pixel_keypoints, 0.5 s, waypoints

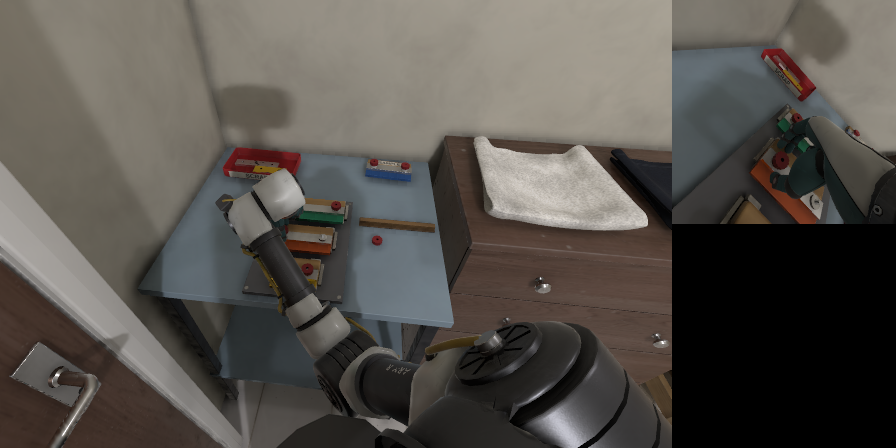R -127 12 758, -2 70 72, -13 -71 69, 36, tips 15 21 124, 24 72 125, 7 73 125, -10 41 62, -21 39 56. Base. Head -39 44. Camera 611, 2 -70 -71

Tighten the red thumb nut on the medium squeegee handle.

R440448501455510519437502483t500500500i500499500m500499500r500500503l500500503 B500500500 E501500
